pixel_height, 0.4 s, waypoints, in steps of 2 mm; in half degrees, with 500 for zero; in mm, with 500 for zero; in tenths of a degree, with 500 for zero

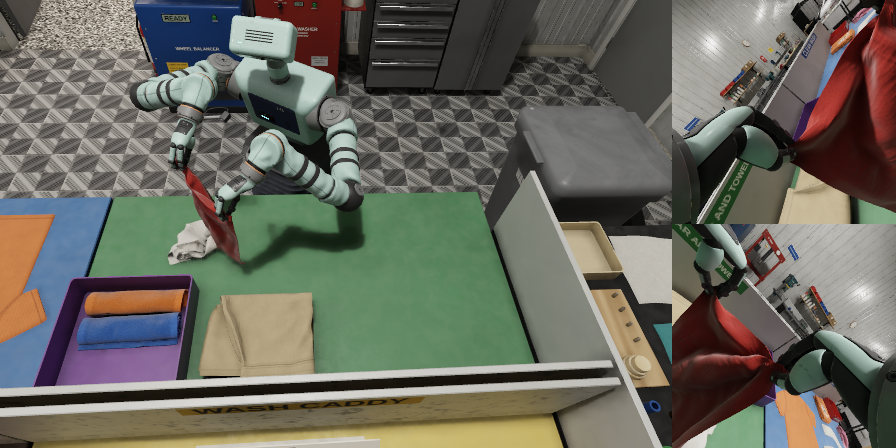R -360 786 731, -18 93 -32, -26 -36 -90, 1, tips 14 34 103, 18 46 104, 4 48 104. L -234 823 604, -21 95 -25, 66 33 67, 0, tips 13 -34 103, 18 -46 104, 3 -46 104. Base. Camera 1953, 4 81 58, 100 -5 0

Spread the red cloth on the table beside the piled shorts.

R174156603494494506499t500505498i500495498m500499500 L227200590493490506501t501494498i500505498m500501499
